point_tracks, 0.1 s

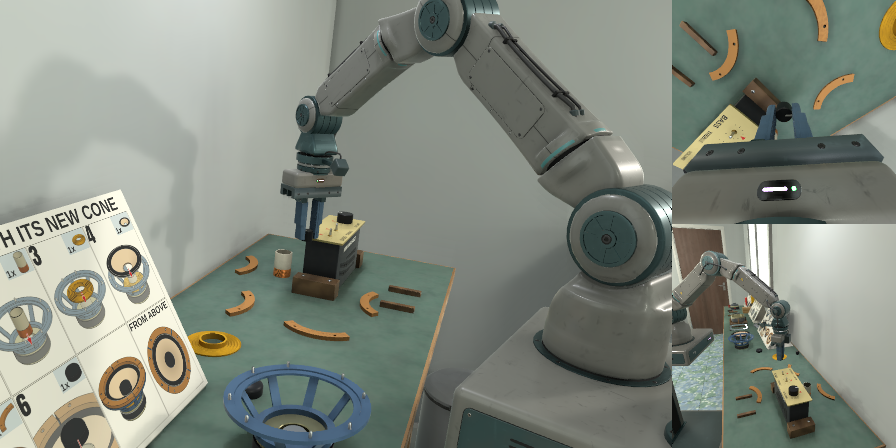R -56 16 1276, -11 96 24, -78 6 -62, 22. Camera 482, 11 -96 -25
0: (312.5, 169.9, 1.247)
1: (314.8, 230.6, 1.289)
2: (297.2, 232.1, 1.263)

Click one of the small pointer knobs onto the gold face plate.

0: (323.6, 154.3, 1.282)
1: (321.7, 214.3, 1.316)
2: (312.4, 214.3, 1.307)
